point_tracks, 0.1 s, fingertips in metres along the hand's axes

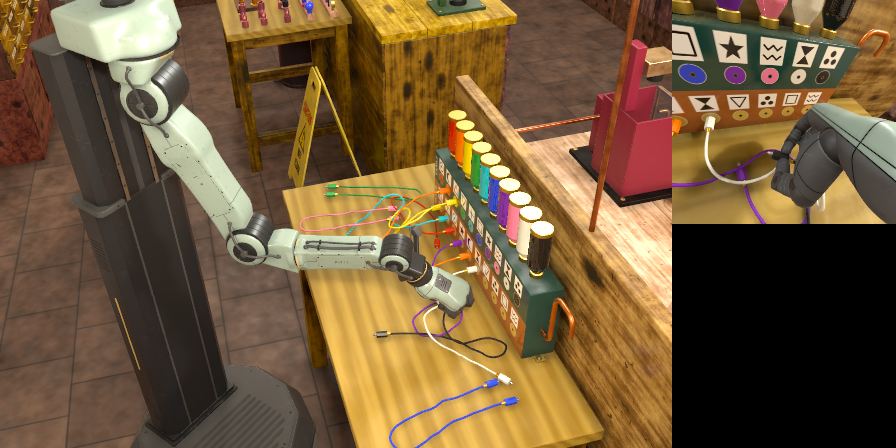R 281 198 1798, 11 50 86, 92 27 -27, 2, tips 23 39 128, 25 66 131, 8 54 75, -13 51 67. Base. Camera 1331, -6 -79 -61
0: (449.9, 282.0, 1.695)
1: (444.3, 301.7, 1.801)
2: (452.8, 304.3, 1.795)
3 thumb: (0.023, 0.039, 0.128)
4 index: (0.025, 0.066, 0.131)
5 middle: (0.008, 0.054, 0.075)
6 ring: (-0.013, 0.051, 0.067)
base: (0.000, 0.000, 0.000)

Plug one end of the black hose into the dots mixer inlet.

0: (451.9, 281.6, 1.701)
1: (450.1, 301.4, 1.806)
2: (457.5, 304.7, 1.798)
3 thumb: (0.025, 0.061, 0.117)
4 index: (0.030, 0.045, 0.117)
5 middle: (0.008, 0.053, 0.076)
6 ring: (-0.013, 0.051, 0.068)
